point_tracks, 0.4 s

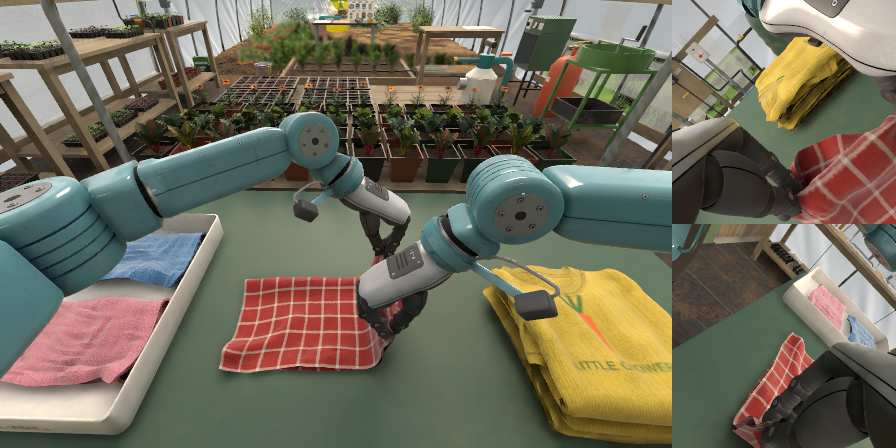R 69 139 386, 5 77 64, -100 4 3, 0, tips 15 36 126, 22 49 125, 6 49 126. L 76 46 479, 5 76 65, -100 4 3, 0, tips 13 -45 125, 22 -56 127, 3 -45 124. Base. Head 0 40. Camera 451, 0 -77 -64
0: (392.7, 266.2, 0.309)
1: (393.3, 325.4, 0.386)
2: (378.5, 325.8, 0.386)
3: (0.015, 0.036, 0.126)
4: (0.022, 0.049, 0.125)
5: (0.006, 0.049, 0.126)
10: (385.1, 190.4, 0.401)
11: (374.7, 250.4, 0.479)
12: (386.6, 250.0, 0.478)
13: (0.013, -0.045, 0.125)
14: (0.022, -0.056, 0.127)
15: (0.003, -0.045, 0.124)
base: (0.000, 0.000, 0.000)
head: (0.000, 0.699)

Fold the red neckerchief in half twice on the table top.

0: (349.2, 259.0, 0.300)
1: (366.6, 320.2, 0.375)
2: (351.4, 321.3, 0.377)
3: (0.020, 0.073, 0.107)
4: (0.018, 0.029, 0.114)
5: (0.005, 0.036, 0.119)
10: (350.7, 180.9, 0.390)
11: (350.2, 244.2, 0.467)
12: (362.4, 243.2, 0.466)
13: (0.019, -0.080, 0.107)
14: (0.018, -0.026, 0.113)
15: (0.005, -0.038, 0.119)
